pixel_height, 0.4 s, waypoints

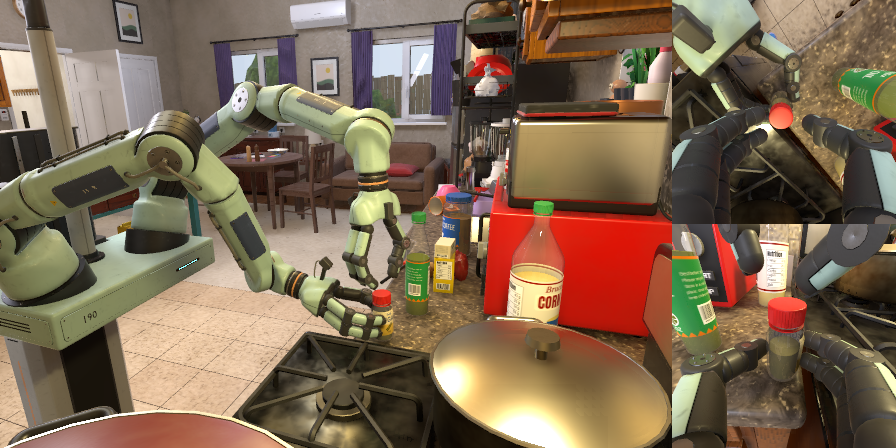R 75 451 825, 90 26 -35, -36 0 -93, 38, tips 0 -31 177, 15 29 177, -15 30 177. L 80 353 831, 7 100 -4, 81 -3 59, 44, tips 0 34 176, 15 -32 178, -15 -33 178. Camera 497, -1 28 96, 100 3 0

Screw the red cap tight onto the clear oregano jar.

R383315052500500500485t500525491i500481495m500483495 L374248189486500481501t500500500i500499500m500499500
